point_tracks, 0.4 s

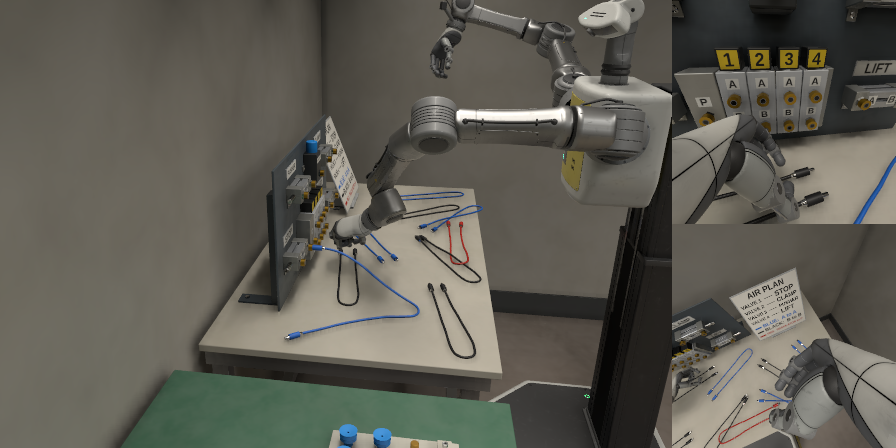R 358 -516 1970, 0 89 -45, -51 39 77, 24, tips 15 30 134, 25 71 135, 6 70 135, -11 71 131. L 38 56 1753, 2 56 83, 100 0 -2, 11, tips 17 -31 122, 18 -71 123, 7 -47 80, -11 -43 72. Base. Camera 759, 0 -93 -37
0: (439.3, 41.2, 2.024)
1: (446.6, 64.5, 1.954)
2: (438.0, 72.2, 1.987)
3: (0.015, 0.030, 0.134)
4: (0.025, 0.071, 0.135)
5: (0.006, 0.070, 0.135)
6: (-0.011, 0.071, 0.131)
10: (347.6, 218.9, 1.653)
11: (352.9, 241.8, 1.752)
12: (342.4, 241.8, 1.753)
13: (0.017, -0.031, 0.122)
14: (0.018, -0.071, 0.123)
15: (0.007, -0.047, 0.080)
16: (-0.011, -0.043, 0.072)
base: (0.000, 0.000, 0.000)

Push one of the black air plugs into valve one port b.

0: (439.3, 41.2, 2.024)
1: (446.5, 64.5, 1.954)
2: (438.0, 72.2, 1.987)
5: (0.006, 0.071, 0.135)
10: (345.1, 220.9, 1.664)
11: (350.6, 243.6, 1.763)
12: (340.0, 243.5, 1.764)
13: (0.016, -0.031, 0.122)
